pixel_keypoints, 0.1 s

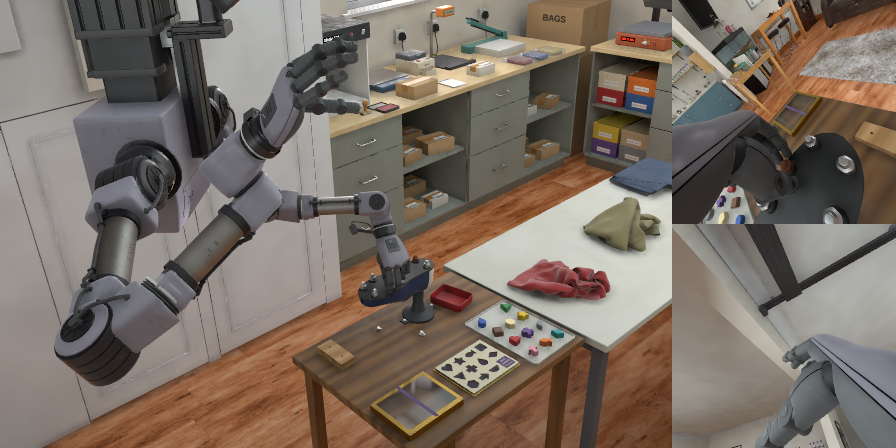R 19 -204 958, 97 -23 5, -9 -59 -80, 96, tips 15 -12 123, 26 105 124, 5 106 125, -16 106 122, -40 102 103. L 149 171 1920, 7 88 47, -31 -43 85, 25, tips 15 -27 125, 22 -67 125, 5 -67 126, -11 -40 66, -27 -38 59. Base. Camera 1232, -7 -89 -46

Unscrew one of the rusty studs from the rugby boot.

R429308500i500500500r500500500 L550534500553582501551597497t500500500i500500500m500500500r500500500l500500500 B500500500
